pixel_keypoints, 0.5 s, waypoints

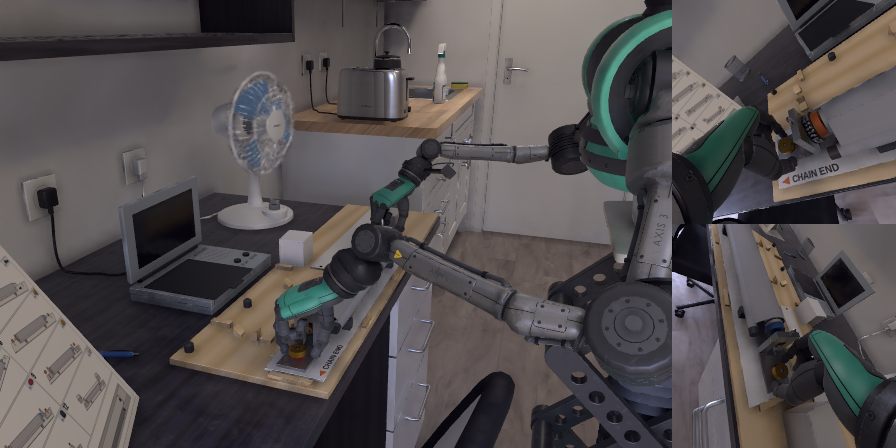R 122 27 1349, -7 95 31, -87 9 -49, 20, tips 14 23 124, 15 71 125, 7 44 71, -10 41 62, -22 40 55. L -54 191 884, -7 94 34, 98 13 -16, 19, tips 15 -23 124, 15 -72 126, 6 -43 70, -10 -41 60, -22 -41 54. Base. Camera 511, 0 -94 -33

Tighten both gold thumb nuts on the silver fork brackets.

R553440505553513503546517497t500500500i500499500m500500504r500500504l500499505 L469573509478679513451683490t500500500i500501500m500499504r500500504l500500503 B500500500
